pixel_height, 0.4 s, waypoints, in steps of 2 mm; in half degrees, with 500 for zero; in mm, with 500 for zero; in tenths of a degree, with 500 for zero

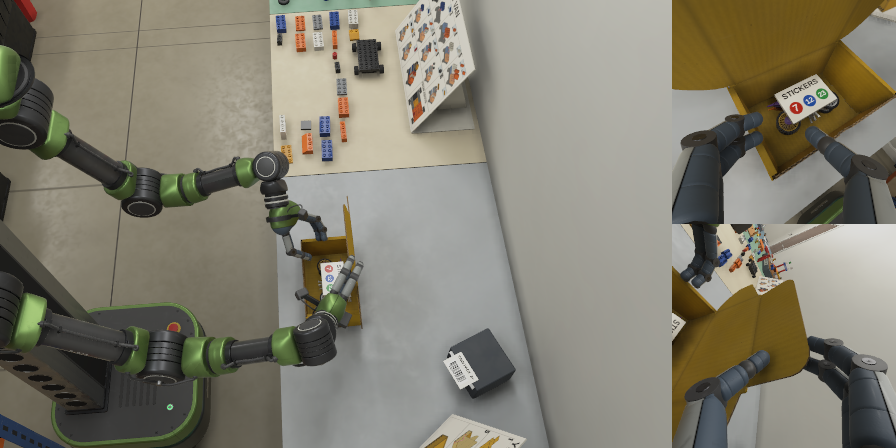R 0 1357 641, 40 12 91, 24 -97 2, 35, tips 0 -24 143, 12 31 146, -12 25 145. L -96 1511 783, 59 74 -33, -50 1 -87, 46, tips 0 32 145, 12 -31 146, -12 -30 146. Base. Camera 2419, -2 87 49, 100 3 0

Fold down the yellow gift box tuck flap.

R341272524504501445465t500522493i500475494m500483495 L313246451499500502501t500501500i500500501m500498502 B501500500
